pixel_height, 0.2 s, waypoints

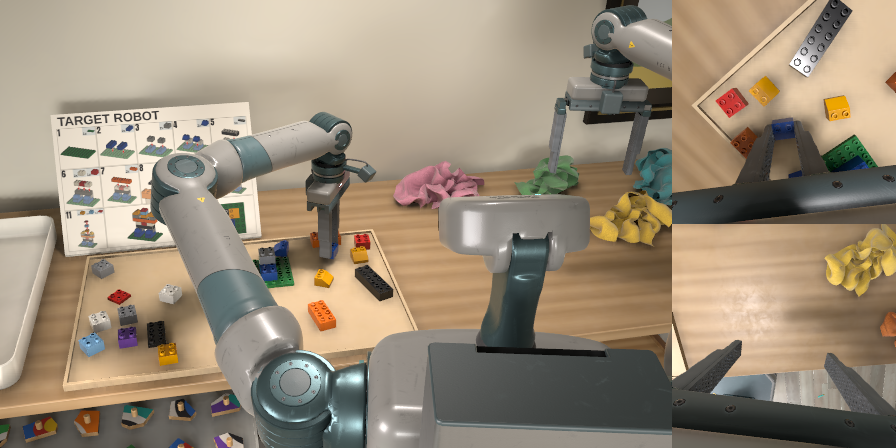R 482 599 1204, 0 100 0, 100 0 -4, 128. L -9 821 1261, 0 100 0, -33 0 -94, 30. Base. Camera 859, 0 52 86, 100 -1 0

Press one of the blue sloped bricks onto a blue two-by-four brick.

R589165259500500500500 L323237064500475500470 B500500500
